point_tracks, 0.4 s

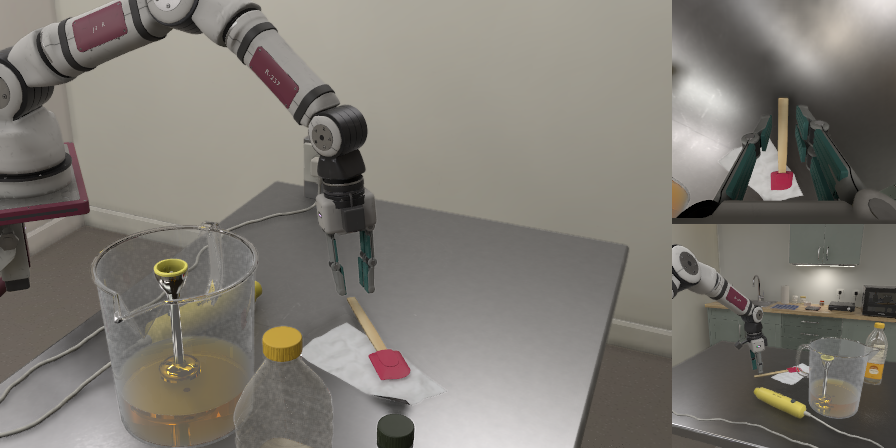R 28 91 1290, 10 94 33, 95 -19 23, 31. Camera 1569, 1 -90 -43
0: (345.1, 209.1, 1.250)
1: (337.4, 282.7, 1.284)
2: (367.3, 276.3, 1.296)

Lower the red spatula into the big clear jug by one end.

0: (345.4, 214.5, 1.255)
1: (337.6, 287.5, 1.290)
2: (367.4, 281.3, 1.301)
